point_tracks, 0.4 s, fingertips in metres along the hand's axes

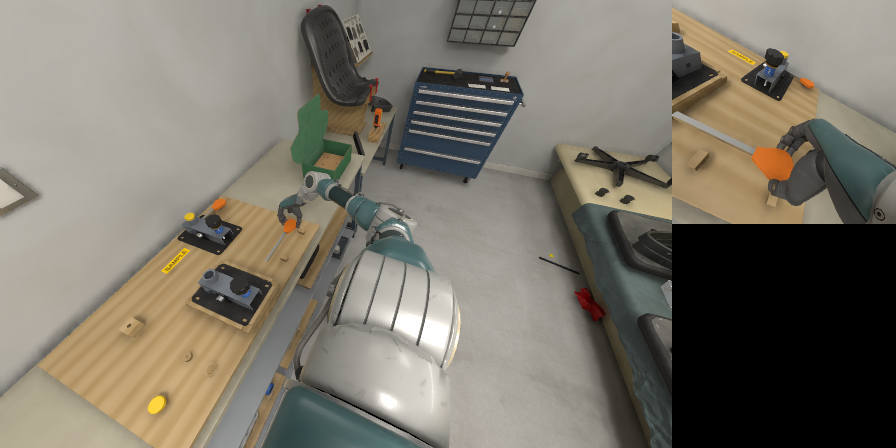R -179 -5 879, -8 79 60, -93 -28 25, 40, tips 15 16 124, 24 72 126, 5 70 125, -10 42 56, -22 42 51. Base. Head -68 49. Camera 750, 0 -66 -75
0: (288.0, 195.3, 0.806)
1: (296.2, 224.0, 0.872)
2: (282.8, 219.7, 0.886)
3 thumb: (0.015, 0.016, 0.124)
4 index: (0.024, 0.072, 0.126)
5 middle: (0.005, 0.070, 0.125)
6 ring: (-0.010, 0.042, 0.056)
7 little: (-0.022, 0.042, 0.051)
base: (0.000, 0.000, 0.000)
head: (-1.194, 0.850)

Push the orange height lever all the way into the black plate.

0: (264.5, 196.8, 0.801)
1: (272.4, 225.4, 0.866)
2: (262.7, 222.0, 0.878)
3 thumb: (0.019, 0.052, 0.113)
4 index: (0.021, 0.051, 0.120)
5 middle: (0.005, 0.053, 0.119)
6 ring: (-0.010, 0.043, 0.055)
7 little: (-0.021, 0.041, 0.052)
